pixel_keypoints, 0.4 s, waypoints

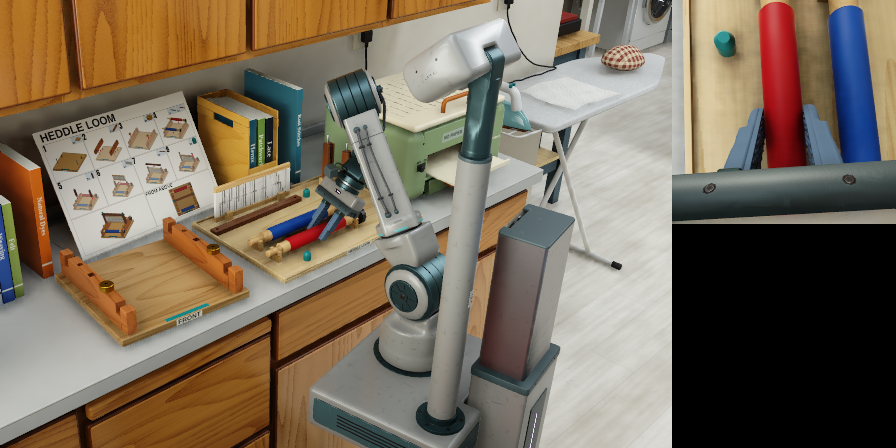R -42 16 2036, -54 83 15, -68 -54 50, 31. Base. Camera 1017, 5 -88 -47

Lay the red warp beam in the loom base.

R509435495484502499478495492 B500500500
